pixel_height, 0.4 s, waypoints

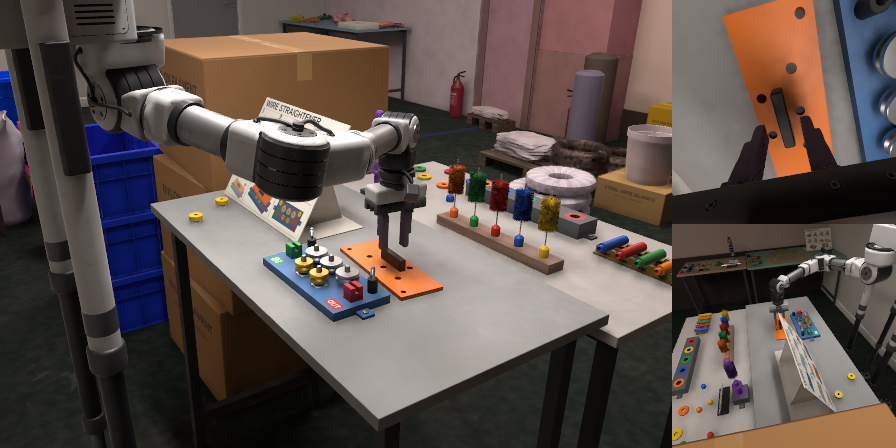R 114 492 1109, -1 100 0, -90 0 -44, 36. Base. Camera 550, 0 38 93, 100 0 0

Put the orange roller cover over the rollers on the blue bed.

R392254029500500500500 B500500500
